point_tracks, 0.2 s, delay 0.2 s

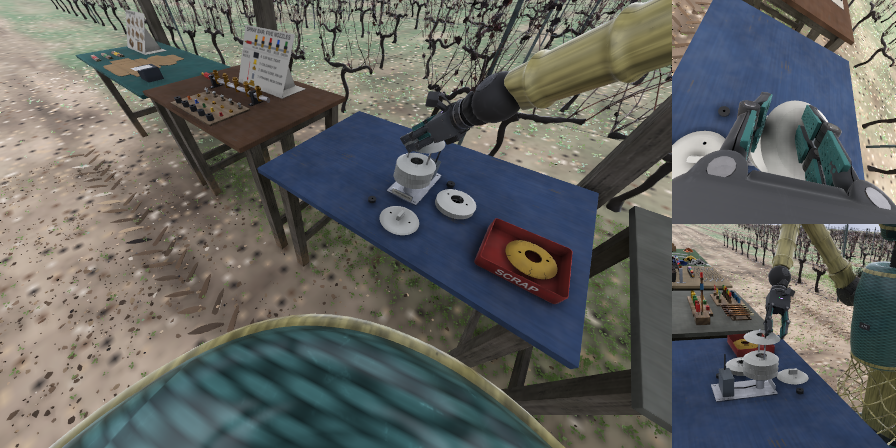R 228 -248 645, -36 -3 93, 71 -66 25, 43. Base. Camera 557, 0 -65 -76
0: (448.9, 120.2, 0.533)
1: (407.3, 142.8, 0.637)
2: (420.8, 130.7, 0.653)
base: (0.000, 0.000, 0.000)

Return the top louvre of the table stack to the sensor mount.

0: (440.8, 142.2, 0.575)
1: (403.6, 159.5, 0.680)
2: (415.1, 148.8, 0.694)
